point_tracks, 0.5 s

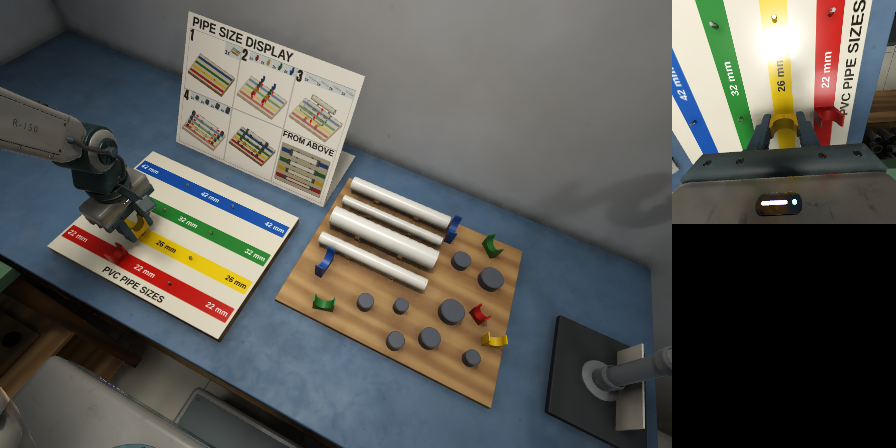R -395 7 719, -9 54 83, -43 73 -53, 35. Base. Camera 1493, 9 -55 -83
0: (111.8, 189.3, 0.619)
1: (146.9, 216.8, 0.733)
2: (127.2, 237.0, 0.704)
base: (0.000, 0.000, 0.000)

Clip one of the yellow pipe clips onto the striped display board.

0: (116.1, 194.6, 0.632)
1: (147.9, 222.6, 0.744)
2: (132.3, 238.9, 0.720)
